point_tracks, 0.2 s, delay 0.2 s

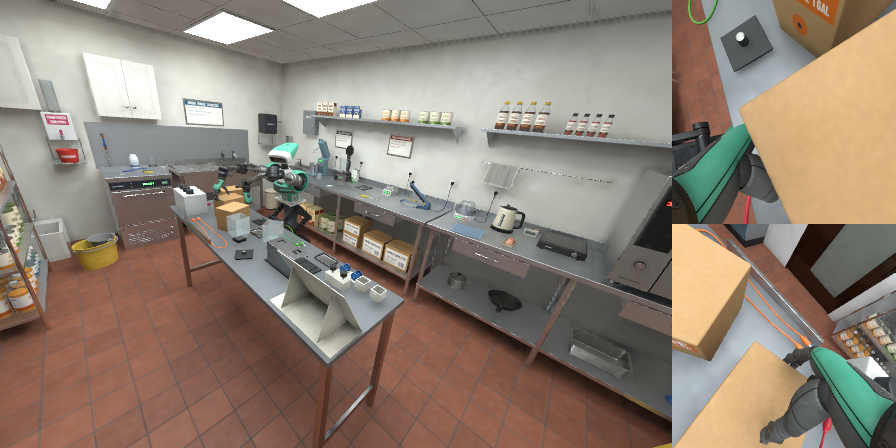R -918 -224 1986, 9 79 60, -57 54 -62, 93, tips 15 -6 124, 24 102 125, 6 102 125, -10 40 66, -21 39 60. L -828 -157 2159, -62 62 48, -63 -76 16, 16, tips 12 -32 124, 22 -62 125, 6 -63 125, -10 -43 56, -22 -42 51. Base. Camera 1679, 9 -92 -38
0: (216.2, 182.2, 1.914)
1: (227.8, 192.2, 2.021)
2: (215.9, 198.8, 1.951)
3: (0.015, -0.006, 0.124)
4: (0.024, 0.102, 0.125)
5: (0.006, 0.102, 0.125)
6: (-0.010, 0.040, 0.066)
7: (-0.021, 0.039, 0.060)
10: (247.3, 196.0, 2.101)
11: (240.1, 203.7, 2.162)
12: (242.4, 206.7, 2.156)
13: (0.012, -0.032, 0.124)
14: (0.022, -0.062, 0.125)
15: (0.006, -0.063, 0.125)
16: (-0.010, -0.043, 0.056)
17: (-0.022, -0.042, 0.051)
base: (0.000, 0.000, 0.000)

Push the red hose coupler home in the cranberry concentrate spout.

0: (216.4, 182.4, 1.916)
1: (227.4, 192.7, 2.019)
2: (217.1, 198.5, 1.959)
4: (0.023, 0.092, 0.126)
5: (0.006, 0.092, 0.126)
7: (-0.020, 0.039, 0.060)
10: (246.3, 196.2, 2.094)
11: (239.5, 204.5, 2.152)
12: (240.8, 206.2, 2.149)
13: (0.018, -0.062, 0.111)
14: (0.021, -0.048, 0.120)
15: (0.005, -0.048, 0.118)
16: (-0.010, -0.044, 0.055)
17: (-0.021, -0.041, 0.051)
